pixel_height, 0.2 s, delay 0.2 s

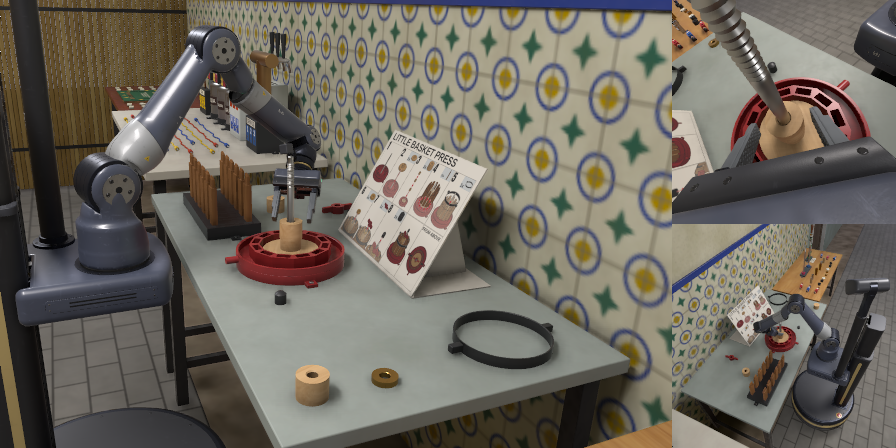R -90 473 1400, -8 64 -76, -99 0 11, 72. Base. Camera 587, 1 33 94, 100 -3 0

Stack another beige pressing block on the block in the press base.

R291184196500507500508 B500500500
